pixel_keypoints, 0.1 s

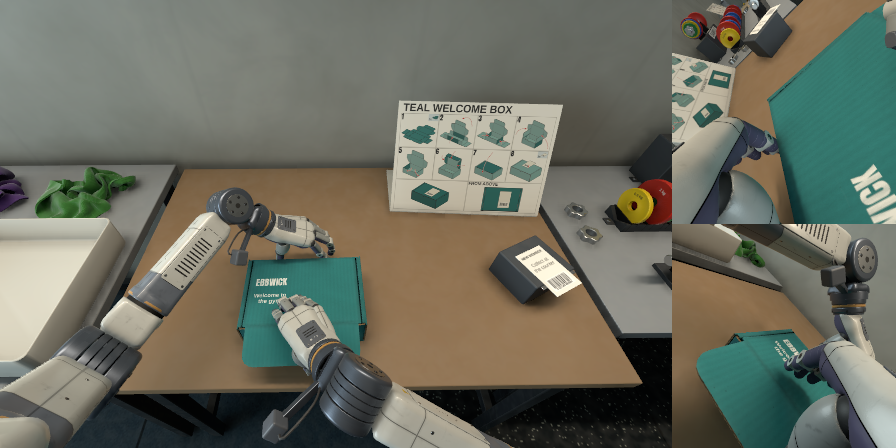R -79 212 590, -19 42 89, -52 -81 28, 96, tips 16 -11 122, 21 106 124, 4 106 126, -13 107 121, -28 104 102. L -71 81 746, 13 60 79, -99 14 6, 95, tips 16 8 123, 20 -97 127, 4 -106 125, -13 -107 122, -28 -103 103. Base. Head 6 48. Camera 671, 0 -67 -74

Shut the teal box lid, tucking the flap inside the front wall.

R468661499471702518444622493t497504501i501500500m500500500r500500500l500500501 L456506499444556500495546499t503500500i501491497m500500500r500501500l499499499 B500500500
